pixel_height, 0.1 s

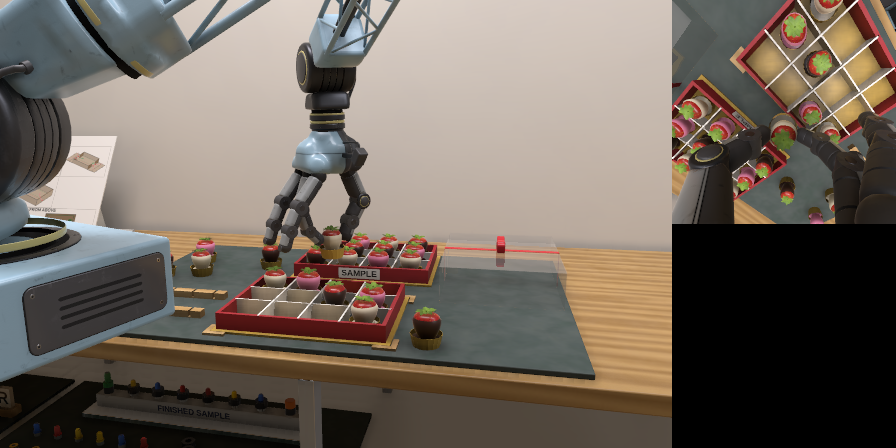R -13 228 1016, 1 100 1, -86 1 -51, 31, tips 0 -29 176, 30 103 172, 0 25 178, -30 102 172. Camera 353, 0 21 98, 100 2 0

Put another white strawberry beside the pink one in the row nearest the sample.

R339243112499500500485t500504499i500500501m500493498r500500500
